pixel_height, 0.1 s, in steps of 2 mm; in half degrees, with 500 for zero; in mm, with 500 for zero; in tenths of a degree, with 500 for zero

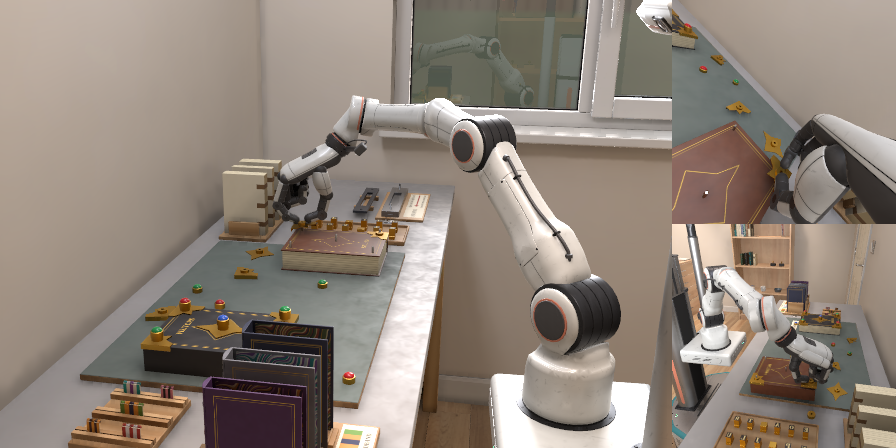R -82 545 1749, -5 100 0, -99 -5 -10, 3, tips 25 48 155, 26 79 158, 9 64 89, -14 61 80, -31 59 72. Base. Camera 1423, 0 30 95, 100 -1 0

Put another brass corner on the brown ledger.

R299225436500500500497t502514493i502486492m500500500r500500500l501500500 B500500500
